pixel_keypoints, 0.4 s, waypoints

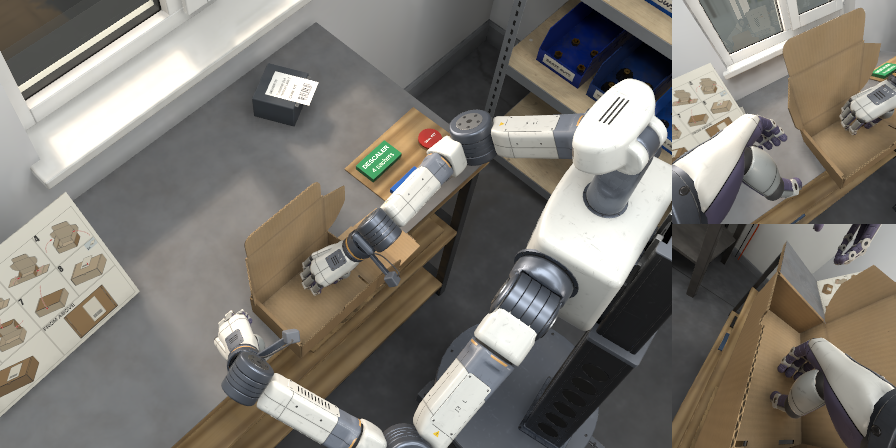R -23 135 1900, -15 35 93, -87 39 -29, 30, tips 15 24 124, 22 69 125, 4 70 125, -12 70 121, -27 72 109. L -159 224 1681, 22 23 95, 58 76 -31, 60, tips 15 -9 124, 21 -84 125, 4 -85 125, -12 -85 121, -26 -84 110. Base. Camera 2538, 1 -49 -87

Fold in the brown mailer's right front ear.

R506553476511571478484586477t501493500i500508500m500507500r500508500l500508500 L423647508439684510429645506t500489500i500510500m500509500r500514500l498511499 B500500500
